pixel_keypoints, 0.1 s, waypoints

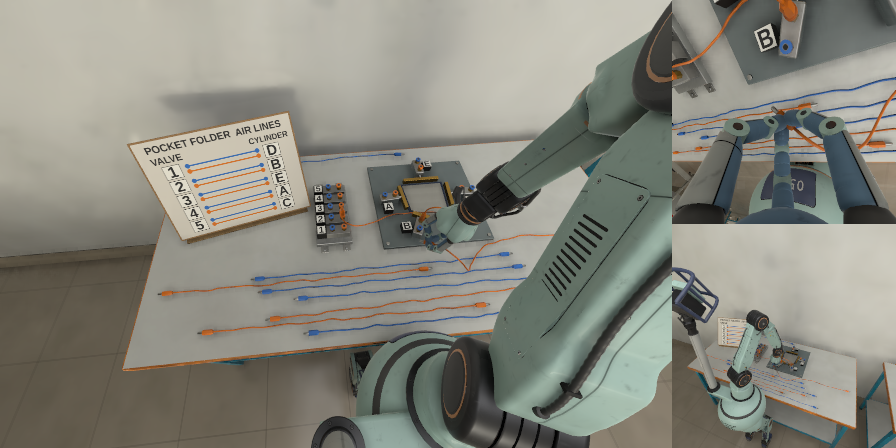R 256 45 698, -23 44 86, 71 69 -16, 1, tips 0 -5 143, 10 3 145, -10 2 145. Base. Head -5 60. Camera 1551, 0 -50 -87

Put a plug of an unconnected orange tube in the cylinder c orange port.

R625465553615517510619521501t500507496i482493489m519492488 B500500500 E498499
